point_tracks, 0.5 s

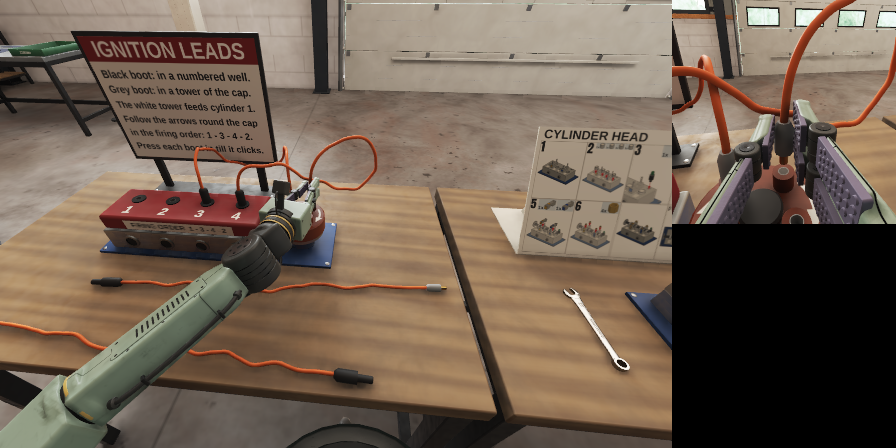R -61 -79 616, 28 -57 77, 96 19 -22, 15. Base. Camera 501, 0 -76 -65
0: (285.4, 217.7, 0.524)
1: (300.7, 186.6, 0.620)
2: (315.3, 189.1, 0.612)
base: (0.000, 0.000, 0.000)

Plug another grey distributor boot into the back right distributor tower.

0: (285.8, 219.7, 0.528)
1: (304.1, 190.0, 0.624)
2: (312.4, 191.4, 0.620)
